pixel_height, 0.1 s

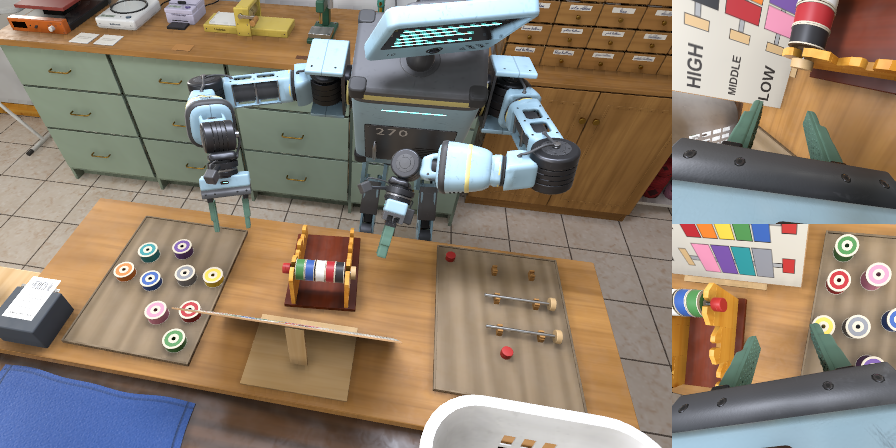R -249 766 719, 8 86 -50, -98 -1 -18, 62. L 106 795 660, -28 69 -67, 7 71 70, 50. Base. Camera 955, 0 73 68, 100 0 0

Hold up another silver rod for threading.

R232224189500500500500 L402256162513501498500 B500500500
